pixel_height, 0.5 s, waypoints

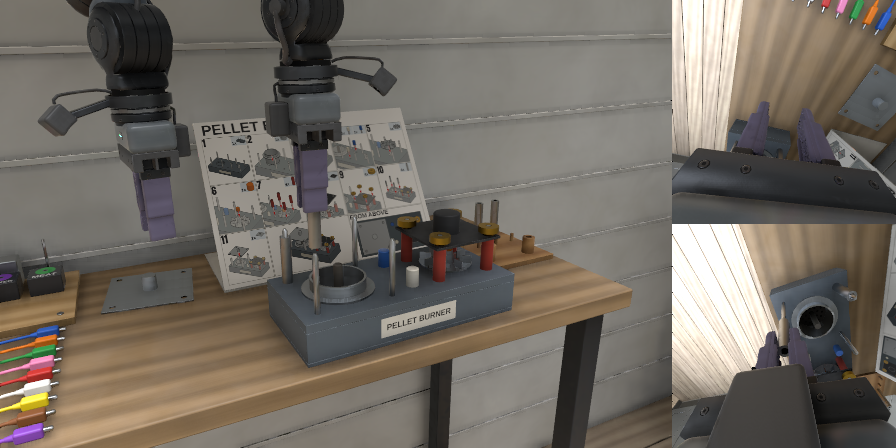R -33 161 593, 0 100 0, -31 0 95, 15. L -218 185 587, 0 100 0, -51 0 86, 36. Base. Camera 373, -1 31 95, 100 3 0

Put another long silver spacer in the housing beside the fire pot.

R310206201500500500493 L157223187 B500500500
